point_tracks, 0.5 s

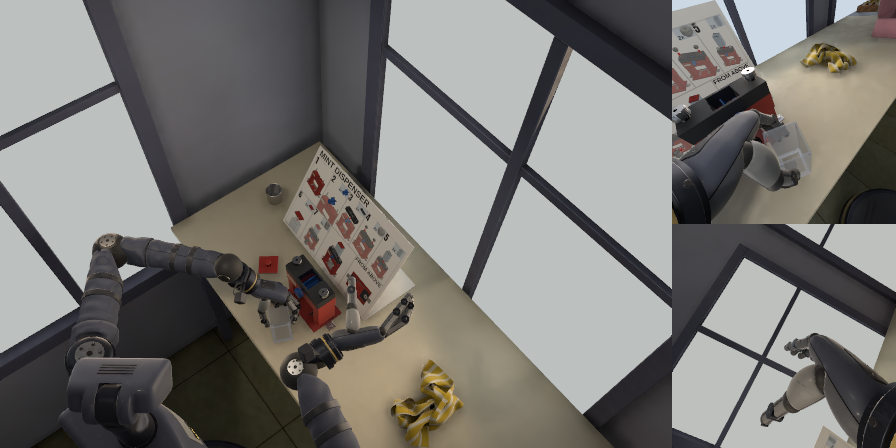R 86 132 1260, 31 -90 30, 95 27 -17, 96, tips 15 -12 123, 21 106 124, 4 106 125, -13 107 122, -28 104 102. L -152 263 1736, 9 83 54, -98 18 -12, 53, tips 15 -13 124, 24 -80 125, 6 -81 125, -9 -40 66, -22 -40 59. Base. Camera 1686, 0 -54 -84
0: (360.6, 348.2, 1.224)
1: (350.8, 281.5, 1.270)
2: (407.1, 298.4, 1.250)
3: (0.015, -0.012, 0.123)
4: (0.021, 0.106, 0.124)
5: (0.004, 0.106, 0.125)
6: (-0.013, 0.107, 0.122)
7: (-0.028, 0.104, 0.102)
10: (272.6, 285.1, 1.671)
11: (265.7, 322.3, 1.732)
12: (292.2, 316.9, 1.740)
13: (0.015, -0.013, 0.124)
14: (0.024, -0.080, 0.125)
15: (0.006, -0.081, 0.125)
16: (-0.009, -0.040, 0.066)
17: (-0.022, -0.040, 0.059)
base: (0.000, 0.000, 0.000)

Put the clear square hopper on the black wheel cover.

10: (272.4, 283.8, 1.665)
11: (268.7, 320.5, 1.727)
12: (288.8, 316.4, 1.733)
13: (0.018, -0.050, 0.115)
14: (0.022, -0.061, 0.122)
15: (0.006, -0.063, 0.120)
16: (-0.010, -0.040, 0.062)
17: (-0.021, -0.040, 0.056)
